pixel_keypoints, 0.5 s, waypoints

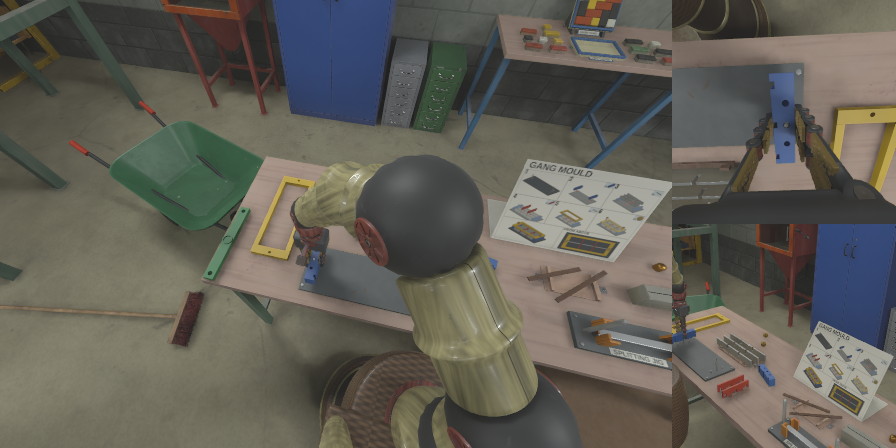R -69 120 866, 0 54 84, -97 -19 12, 30. Base. Camera 872, 0 -53 -85

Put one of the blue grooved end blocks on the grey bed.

R477534530485560528474556526 B500499500
